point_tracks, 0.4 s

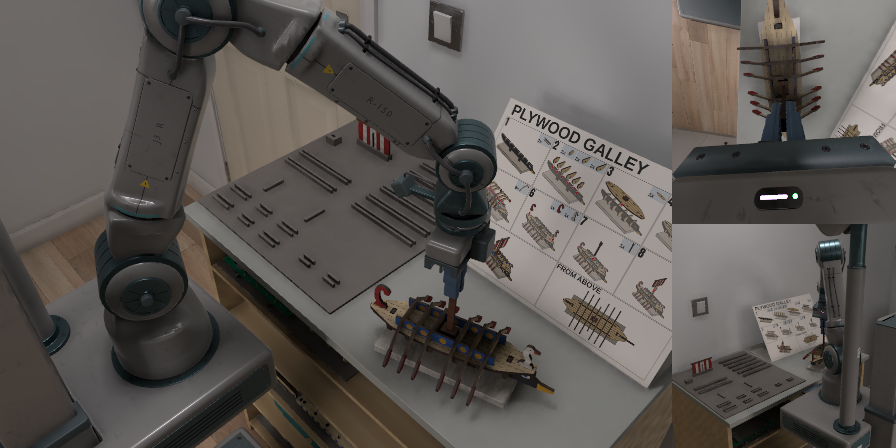R 168 88 917, 6 76 65, 53 -57 63, 6. Base. Camera 840, -5 -76 -65
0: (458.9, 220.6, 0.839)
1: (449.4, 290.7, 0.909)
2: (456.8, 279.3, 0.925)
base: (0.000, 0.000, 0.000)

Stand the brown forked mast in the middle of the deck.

0: (458.5, 226.3, 0.846)
1: (449.9, 294.2, 0.917)
2: (455.7, 285.3, 0.930)
base: (0.000, 0.000, -0.001)
